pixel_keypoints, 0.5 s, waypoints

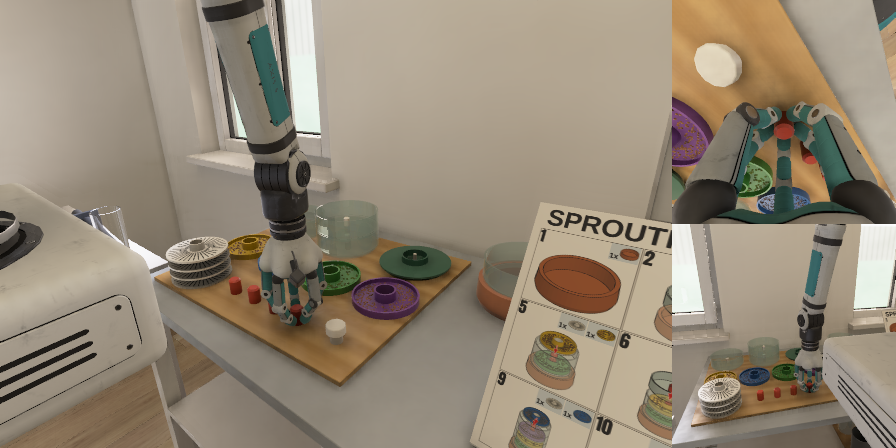R -69 154 718, 6 93 36, -74 -21 64, 21, tips 0 -19 148, 18 -6 148, 11 15 148, -11 15 148, -18 -6 147. Base. Camera 434, -6 -93 -36

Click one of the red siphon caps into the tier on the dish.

R455527494465624502457617487t500508496i490504495m493491495r507491495l510503495 B500500500
